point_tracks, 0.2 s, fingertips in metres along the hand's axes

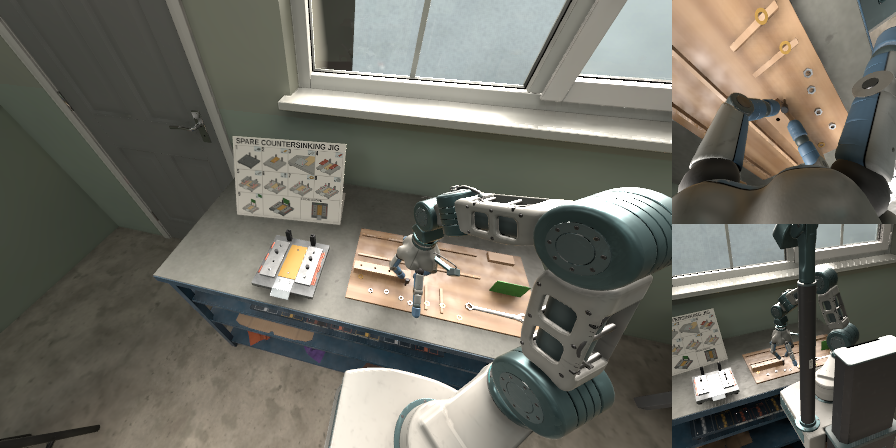R 220 152 745, 0 67 74, -100 -6 6, 22, tips 0 -21 157, 124 0 138, 0 21 157, -124 0 138. Base. Camera 728, 0 -67 -74
0: (418.5, 250.0, 0.656)
1: (415.8, 274.3, 0.744)
2: (401.5, 273.2, 0.747)
3 thumb: (0.000, -0.021, 0.157)
4 index: (0.124, 0.000, 0.138)
5 middle: (0.000, 0.021, 0.157)
6 ring: (-0.124, 0.000, 0.138)
base: (0.000, 0.000, 0.000)

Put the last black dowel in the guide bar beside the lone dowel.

0: (417.2, 253.7, 0.667)
1: (414.7, 277.2, 0.755)
2: (400.5, 276.1, 0.757)
5 middle: (0.000, 0.020, 0.157)
6 ring: (-0.124, 0.000, 0.139)
